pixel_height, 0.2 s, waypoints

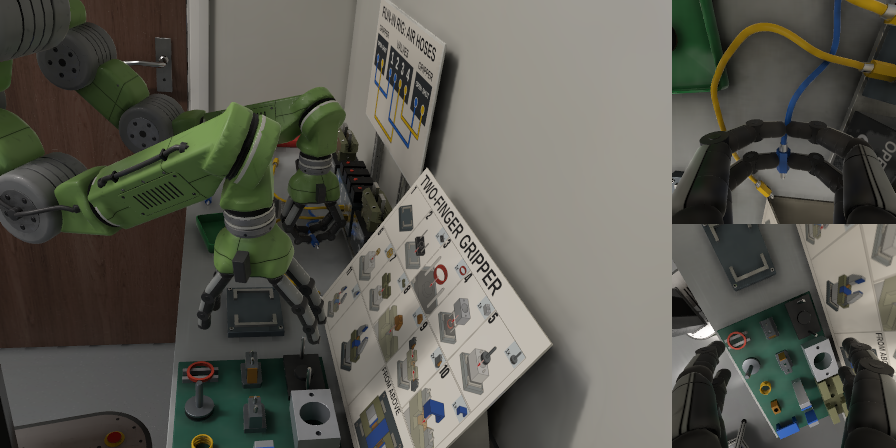R -44 506 634, 12 99 9, 97 -10 -20, 126, tips 18 -74 147, 18 74 147, -18 74 147, -18 -74 147. L 14 602 1006, 3 100 -1, 94 -3 33, 0, tips 19 8 130, 18 -6 129, -18 -12 129, -18 11 129. Base. Camera 642, 5 49 87, 99 -10 0

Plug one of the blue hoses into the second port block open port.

L309229059499467497500t500482486i500526478m500526481r500474481 B500500500
